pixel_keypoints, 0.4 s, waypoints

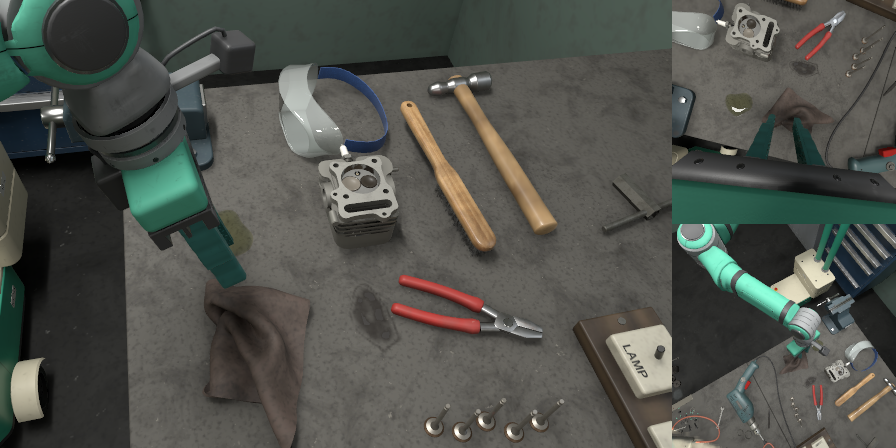R -107 30 548, 19 56 81, 38 72 -59, 33. Camera 588, 9 -61 -79

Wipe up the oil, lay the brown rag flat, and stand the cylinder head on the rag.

R382537536436611515431674520
